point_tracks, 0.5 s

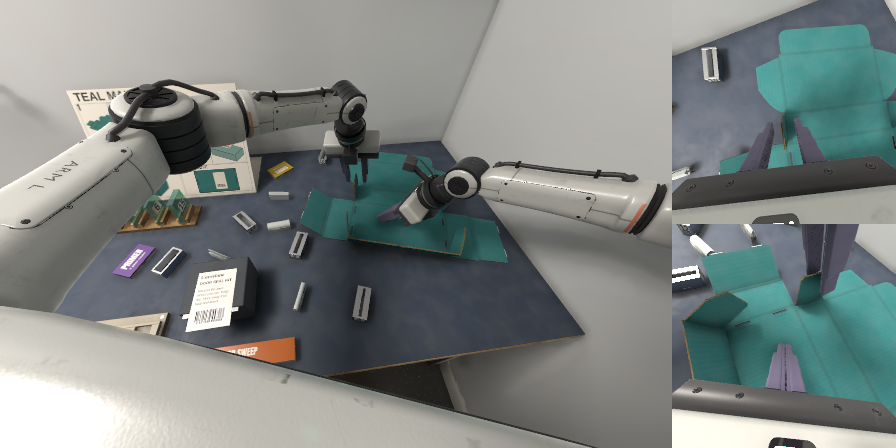R 135 -20 634, -39 24 89, 64 -62 45, 0. L 61 -141 669, 16 35 92, 98 7 -19, 38. Base. Head 12 52. Camera 506, 0 -62 -79
0: (412.2, 202.1, 0.528)
1: (380.7, 218.1, 0.629)
2: (384.6, 213.8, 0.639)
10: (352.0, 149.4, 0.558)
11: (365.3, 176.1, 0.663)
12: (345.9, 175.6, 0.675)
base: (0.000, 0.000, 0.000)
head: (0.209, 0.909)

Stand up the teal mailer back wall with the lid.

0: (410.3, 207.7, 0.540)
1: (379.7, 224.3, 0.640)
2: (384.4, 219.1, 0.651)
10: (352.9, 151.9, 0.568)
11: (363.2, 177.8, 0.675)
12: (348.7, 177.2, 0.683)
head: (0.207, 0.907)
